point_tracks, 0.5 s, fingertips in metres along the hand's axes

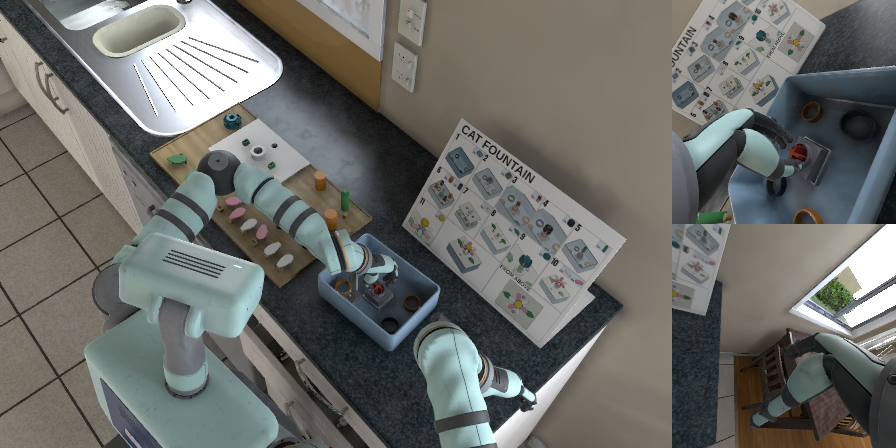R 243 273 1022, 0 59 81, 100 6 -4, 81, tips 13 -10 103, 18 89 104, 3 90 105. L 92 128 1411, -2 56 83, -90 34 -26, 25, tips 13 -21 105, 20 -58 105, 5 -59 105. Base. Camera 1269, 0 -59 -80
0: (507.4, 366.3, 0.925)
1: (458.5, 396.0, 1.024)
2: (523.4, 400.2, 1.020)
3 thumb: (0.013, -0.010, 0.103)
4 index: (0.018, 0.089, 0.104)
5 middle: (0.003, 0.090, 0.105)
10: (382.4, 253.5, 1.312)
11: (368.6, 286.3, 1.405)
12: (387.1, 278.7, 1.417)
13 thumb: (0.013, -0.021, 0.105)
14 index: (0.020, -0.058, 0.105)
15 middle: (0.005, -0.059, 0.105)
base: (0.000, 0.000, 0.000)

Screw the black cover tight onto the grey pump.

0: (507.3, 366.2, 0.926)
1: (458.4, 396.0, 1.024)
2: (523.3, 400.2, 1.020)
10: (382.6, 249.7, 1.301)
11: (368.4, 283.1, 1.394)
12: (387.6, 275.2, 1.406)
13 thumb: (0.013, -0.019, 0.105)
14 index: (0.020, -0.060, 0.105)
15 middle: (0.006, -0.060, 0.106)
